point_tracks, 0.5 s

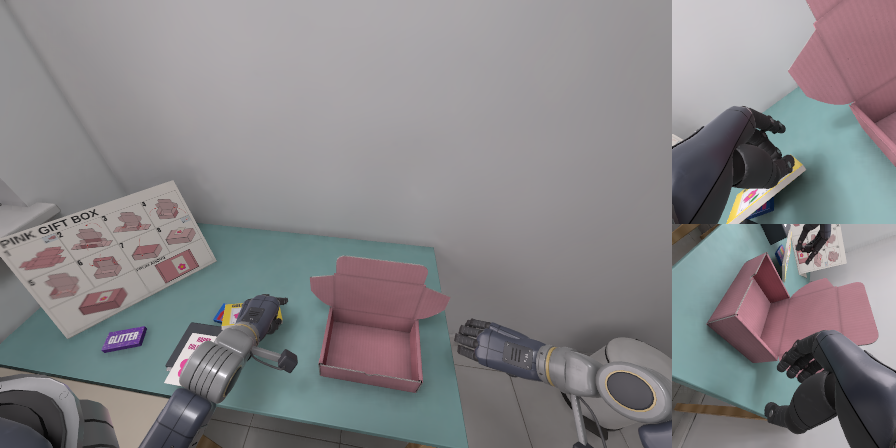R 296 266 554, 9 33 94, -94 -28 18, 40, tips 15 20 125, 21 74 125, 4 74 125, -12 75 122, -28 77 109. L -139 232 628, 7 52 85, -13 85 -51, 10, tips 17 -49 122, 21 -100 126, 5 -48 124, -13 -72 122, -28 -74 109. Base. Camera 1448, 0 -75 -66
0: (507.0, 359.7, 0.441)
1: (491.9, 355.7, 0.548)
2: (462.2, 345.4, 0.559)
3: (0.015, 0.020, 0.125)
4: (0.021, 0.074, 0.125)
5: (0.004, 0.074, 0.125)
6: (-0.012, 0.075, 0.122)
7: (-0.028, 0.077, 0.109)
10: (260.5, 308.2, 0.526)
11: (274.7, 327.6, 0.620)
12: (277.8, 314.3, 0.636)
13: (0.017, -0.049, 0.122)
14: (0.021, -0.100, 0.126)
15: (0.005, -0.048, 0.124)
16: (-0.013, -0.072, 0.122)
17: (-0.028, -0.074, 0.109)
base: (0.000, 0.000, 0.000)

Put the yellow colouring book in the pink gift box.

0: (507.1, 359.8, 0.440)
1: (492.1, 355.8, 0.548)
2: (462.1, 345.4, 0.559)
4: (0.021, 0.075, 0.125)
6: (-0.013, 0.075, 0.122)
7: (-0.028, 0.078, 0.109)
10: (256.6, 325.6, 0.517)
11: (262.6, 335.2, 0.622)
12: (265.1, 308.0, 0.640)
13: (0.015, -0.018, 0.125)
14: (0.021, -0.076, 0.125)
15: (0.004, -0.073, 0.125)
16: (-0.013, -0.076, 0.122)
17: (-0.028, -0.077, 0.109)
